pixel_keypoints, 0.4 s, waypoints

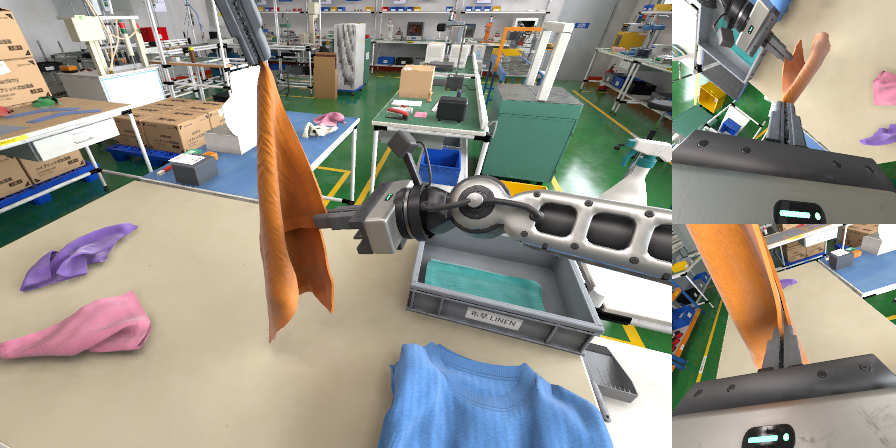R -17 -7 449, -84 4 54, 45 -51 74, 3. L -83 -181 318, 26 64 72, -95 28 10, 2. Base. Head 20 34. Camera 542, 0 -82 -57

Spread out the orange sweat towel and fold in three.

R566483499485496503490486496 L347080498411240498427231500 B500500500
